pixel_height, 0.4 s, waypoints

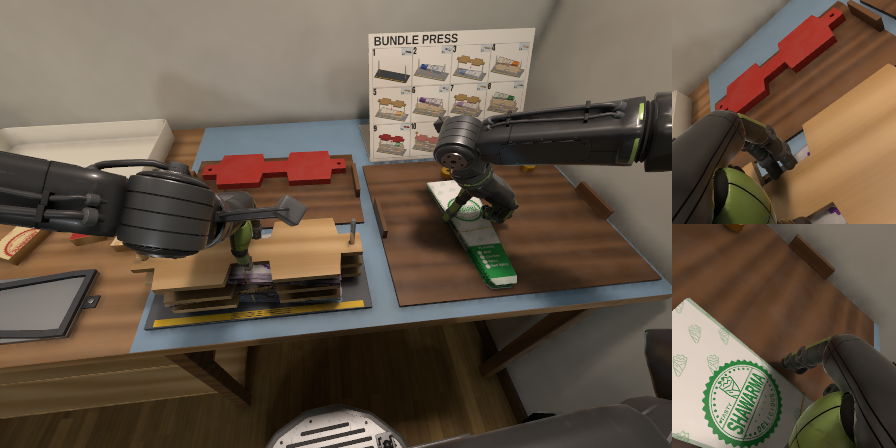R 290 454 410, -1 100 -1, 99 1 11, 96, tips 15 -12 123, 23 102 125, 6 106 125, -10 41 66, -21 39 59. L -139 377 278, 0 100 2, 9 2 -100, 40, tips 14 -14 124, 24 -69 125, 6 -69 125, -10 -43 56, -22 -42 51. Base. Head -10 49. Camera 492, 0 76 65, 100 0 0

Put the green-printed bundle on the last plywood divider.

R470220024500500500500t500500500i500504498m500500500r500500500l500500500 L249246113500500500485t503466491i498516495m500516494r500500500l501501501 B500500500
